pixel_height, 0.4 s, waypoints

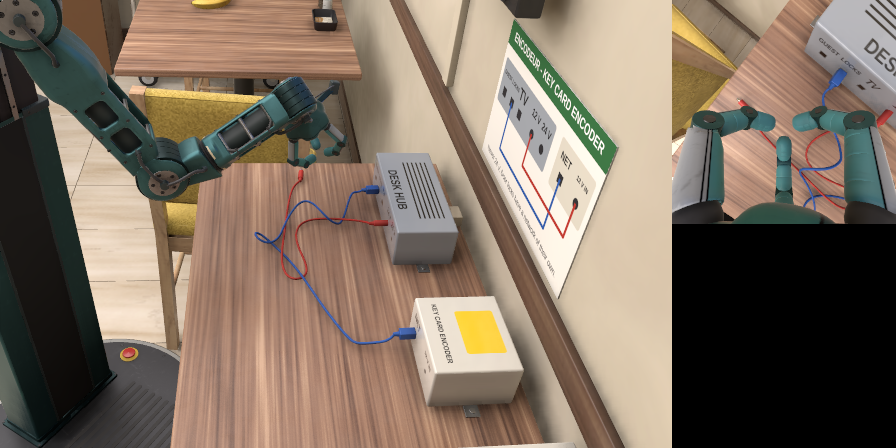R 17 746 1164, 32 91 28, 28 19 -94, 23, tips 0 -20 136, 17 10 136, -17 10 136. Base. Camera 855, 4 62 78, 100 -7 0

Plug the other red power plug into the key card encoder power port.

R303162051528514540501t500500500i500500500m500500500 B500500500
